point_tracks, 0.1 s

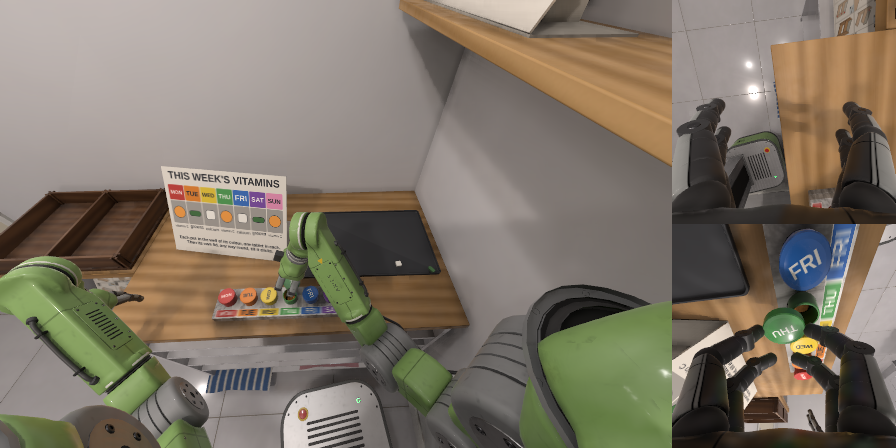R -146 161 655, -36 58 73, -7 76 -64, 43, tips 18 -29 147, 18 30 147, -18 16 144, -18 -17 144. L -560 254 559, -28 61 75, 10 -75 65, 126, tips 18 74 147, 18 -74 147, -18 -74 147, -18 74 147. Base. Camera 697, 0 -65 -76
0: (294.4, 259.1, 0.568)
1: (287.2, 268.6, 0.675)
2: (282.8, 288.3, 0.635)
3: (0.018, -0.029, 0.147)
4: (0.018, 0.030, 0.147)
5: (-0.018, 0.016, 0.144)
6: (-0.018, -0.017, 0.144)
10: (83.4, 309.4, 0.469)
11: (130.6, 296.4, 0.606)
12: (86.4, 358.3, 0.511)
13: (0.018, 0.074, 0.147)
14: (0.018, -0.074, 0.147)
15: (-0.018, -0.074, 0.147)
16: (-0.018, 0.074, 0.147)
base: (0.000, 0.000, 0.000)

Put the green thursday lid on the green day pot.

0: (291.4, 267.5, 0.561)
1: (283.2, 279.7, 0.660)
2: (281.0, 295.3, 0.630)
3: (0.018, -0.018, 0.144)
4: (0.018, 0.015, 0.143)
5: (-0.018, 0.014, 0.143)
6: (-0.018, -0.015, 0.143)
10: (83.5, 309.4, 0.469)
11: (130.7, 296.3, 0.606)
12: (86.4, 358.2, 0.511)
